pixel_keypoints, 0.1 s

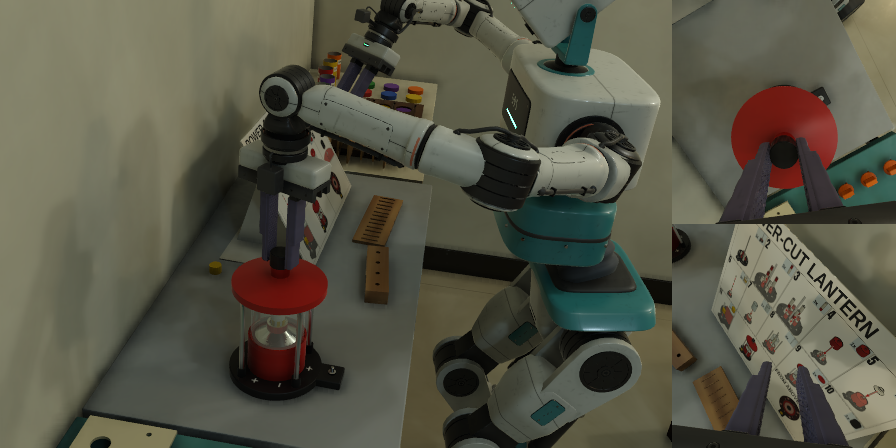R 5 -244 1655, -49 86 12, -58 -43 69, 30. L -84 47 1150, -7 87 48, 85 31 -43, 30. Base. Camera 819, 7 -88 -48

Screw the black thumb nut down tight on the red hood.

R529259500 L447440499462557497426536503 B500500500
